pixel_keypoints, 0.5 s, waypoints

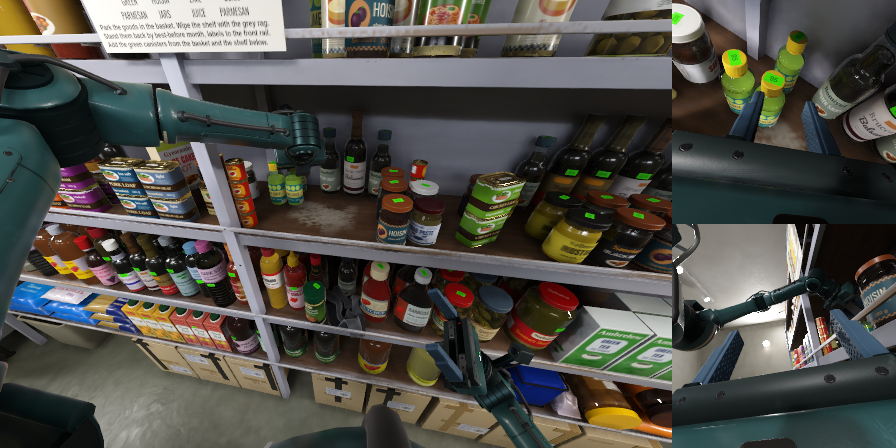R 171 165 386, -62 -75 -23, 34 -53 77, 100. L -101 -157 603, -20 0 98, 97 -16 20, 44. Base. Head 10 35. Camera 1440, 0 -82 -57

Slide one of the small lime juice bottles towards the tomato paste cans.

R631704500 L458389563466409551443413547
